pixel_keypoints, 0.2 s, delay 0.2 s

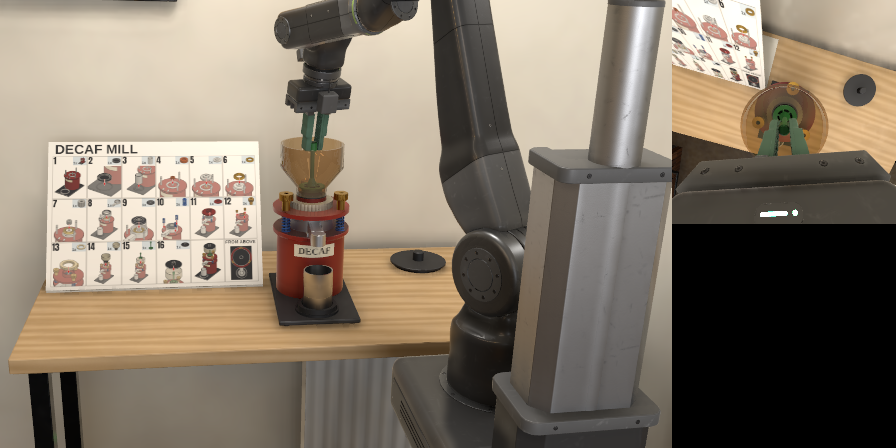R -44 -152 1559, -13 87 48, 87 -13 48, 15. Base. Camera 652, 3 -95 -32

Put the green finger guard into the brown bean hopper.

R482292501469383502482381500 B500500500
